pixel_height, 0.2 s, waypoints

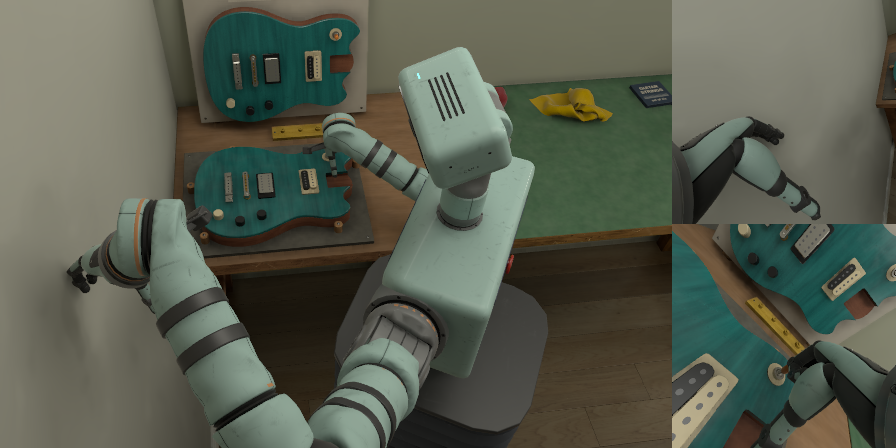R 7 1167 1209, 0 100 0, -8 0 100, 44, tips 7 -22 98, 17 35 53, 4 34 54. L -258 680 456, 0 100 0, 92 0 -39, 81, tips 13 10 103, 18 -89 104, 4 -90 105. Base. Camera 1223, 1 76 65, 100 -2 0

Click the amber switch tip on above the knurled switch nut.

R330158054500501501499t500499500i500500500m500500500 L121293544500500500500m500500500 B500500500
